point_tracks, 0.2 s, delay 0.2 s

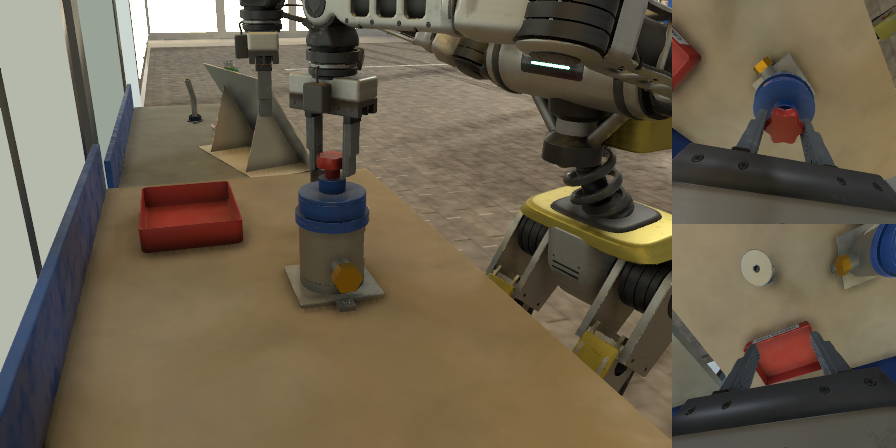R -120 -203 986, -1 92 38, 13 38 -92, 70. L -5 -84 803, -1 92 38, 82 23 -53, 45. Base. Camera 417, 1 -92 -38
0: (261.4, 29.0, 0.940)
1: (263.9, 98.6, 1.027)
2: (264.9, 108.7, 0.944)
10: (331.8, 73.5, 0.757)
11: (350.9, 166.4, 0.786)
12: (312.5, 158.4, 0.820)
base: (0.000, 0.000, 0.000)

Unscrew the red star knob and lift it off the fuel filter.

0: (261.5, 29.1, 0.940)
1: (264.0, 98.7, 1.027)
2: (265.0, 108.8, 0.945)
10: (331.5, 73.3, 0.758)
11: (350.3, 160.6, 0.811)
12: (311.2, 163.7, 0.796)
